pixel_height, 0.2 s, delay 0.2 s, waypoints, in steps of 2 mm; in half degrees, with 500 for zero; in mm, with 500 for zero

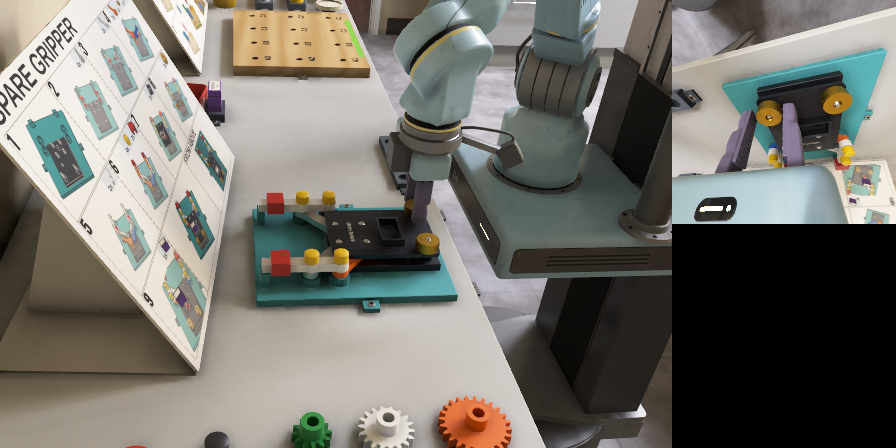R 127 435 695, 0 100 0, 12 0 -99, 32. Camera 1337, 4 55 83, 100 -7 0

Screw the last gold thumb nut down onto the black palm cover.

R426206451500400500500
